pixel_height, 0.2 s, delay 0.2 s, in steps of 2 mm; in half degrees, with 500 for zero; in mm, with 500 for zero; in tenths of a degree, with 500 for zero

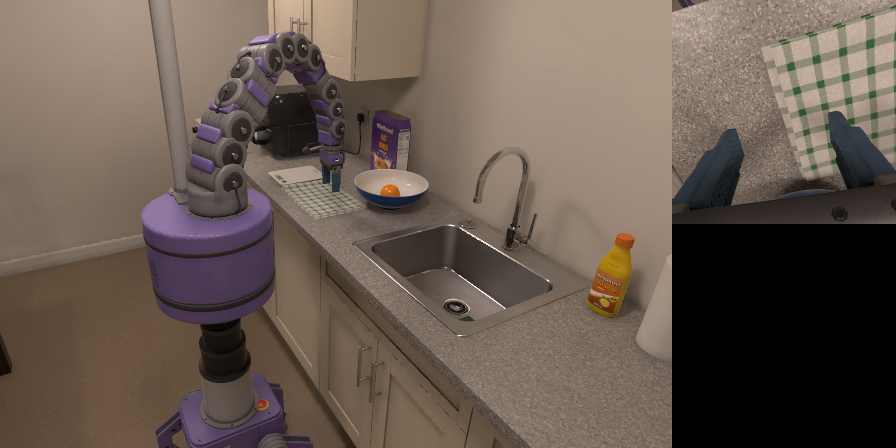R -5 639 1577, 1 100 0, -41 0 91, 75. Base. Camera 1674, 1 45 89, 100 -2 0

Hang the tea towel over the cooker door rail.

R330183518500500500500 B500517498
